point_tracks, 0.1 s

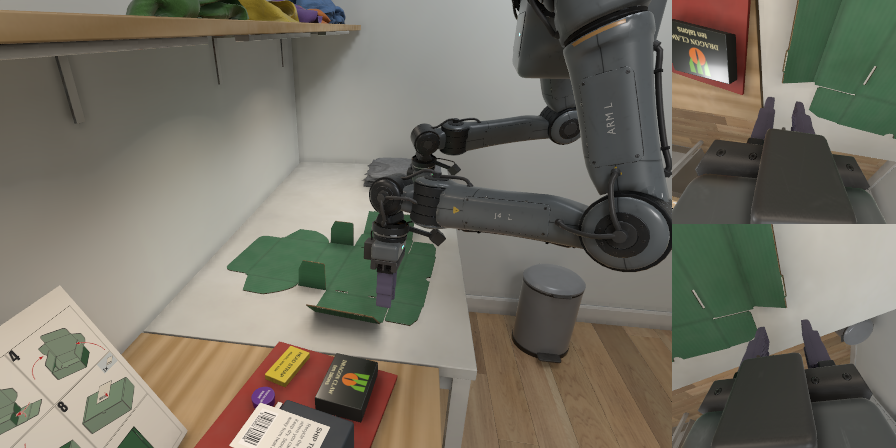R 257 -57 1240, 7 83 55, 31 -55 78, 48. L 99 144 820, -3 96 29, 32 -26 91, 27. Base. Camera 582, -3 -91 -42
0: (422.7, 167.6, 1.174)
1: (419.1, 209.8, 1.214)
2: (422.6, 198.2, 1.267)
10: (388.7, 238.3, 0.786)
11: (387.2, 290.7, 0.842)
12: (382.3, 300.9, 0.798)
base: (0.000, 0.000, 0.000)

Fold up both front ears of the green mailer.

0: (426.3, 183.3, 1.178)
1: (422.6, 224.8, 1.218)
2: (426.0, 212.6, 1.271)
10: (396.0, 256.2, 0.806)
11: (395.1, 304.1, 0.871)
12: (388.7, 319.5, 0.809)
